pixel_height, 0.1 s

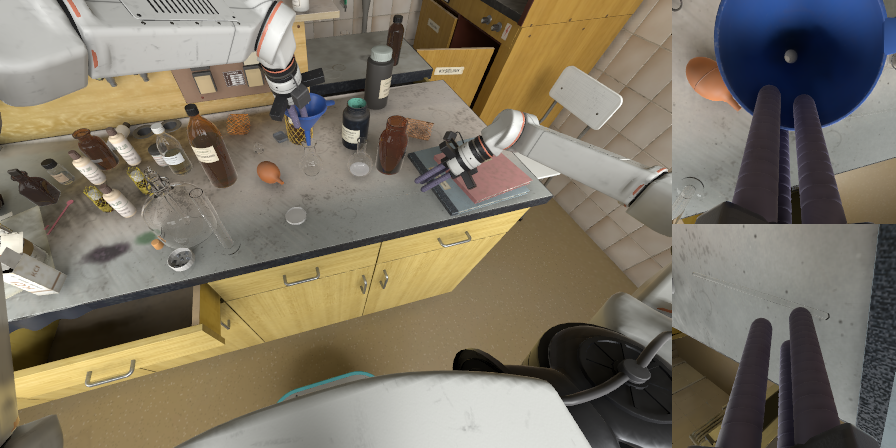R 249 579 549, -65 76 4, 43 32 85, 19. L -93 403 600, 8 93 37, 96 -17 21, 15. Camera 629, 0 82 57, 100 0 0

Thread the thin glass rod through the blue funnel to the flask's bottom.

R421182050 L299125204500500500496
